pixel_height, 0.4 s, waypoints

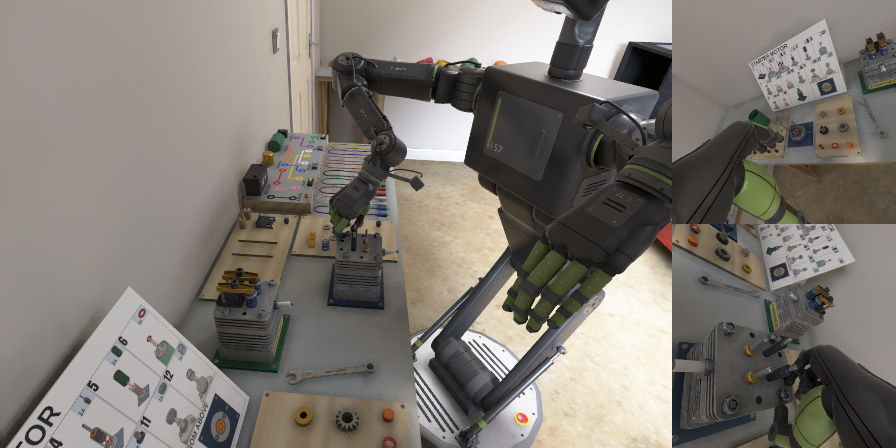R 37 538 745, -15 98 10, -67 -3 -74, 13, tips 16 28 107, 18 67 108, 7 44 71, -10 40 62, -22 40 56. L 259 313 329, 0 100 0, 90 0 43, 96, tips 15 12 123, 21 -106 124, 4 -106 125, -13 -107 122, -28 -104 102. Base. Camera 652, 1 56 83, 100 -2 0

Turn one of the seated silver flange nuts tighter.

R346234113500507500499t500500499i500499500m500500503r500501504l500500503 L552290339 B500500500
